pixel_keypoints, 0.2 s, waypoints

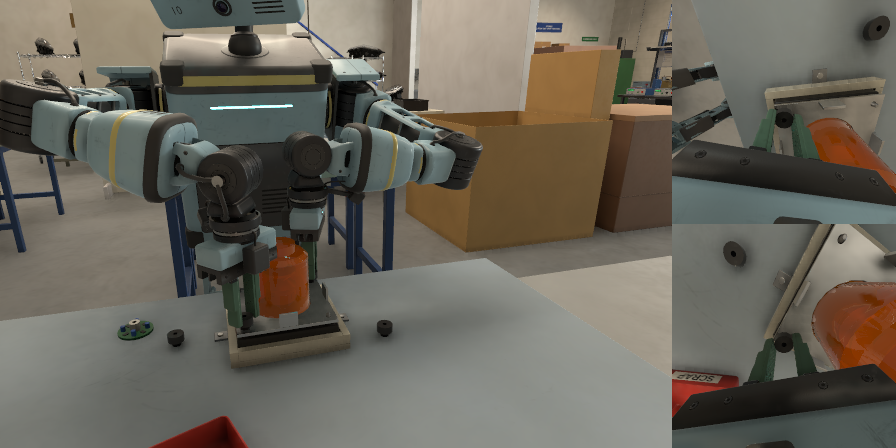R -136 131 661, 2 95 31, 56 -27 79, 25. L -47 81 810, 1 95 31, -7 31 -95, 23. Base. Camera 404, -1 -95 -31

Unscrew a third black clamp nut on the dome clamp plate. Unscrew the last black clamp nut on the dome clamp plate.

R400517500393645491421619508 L471469500471574491475555508 B500500500
